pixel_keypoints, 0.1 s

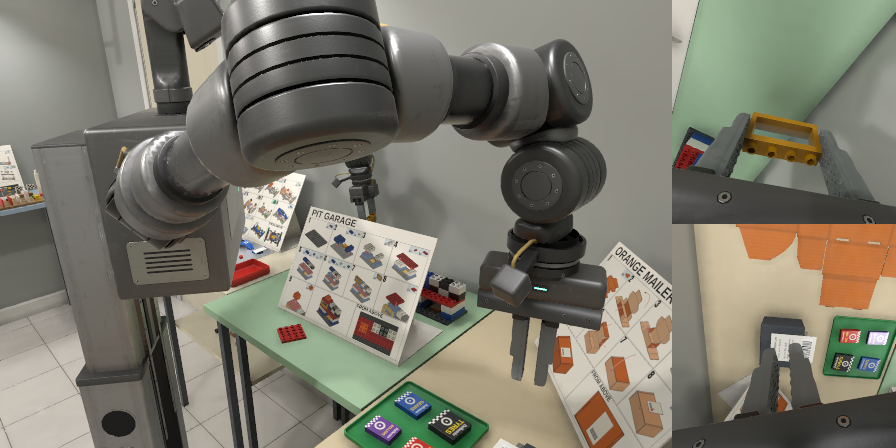R 207 154 495, 3 95 33, -89 -12 45, 12. L 104 -13 1477, 18 95 25, 45 -31 84, 63. Base. Camera 652, -4 -94 -33

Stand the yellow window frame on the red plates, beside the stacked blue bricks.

R705562500708721500677709500 L534434468547487458531496472 B500500500
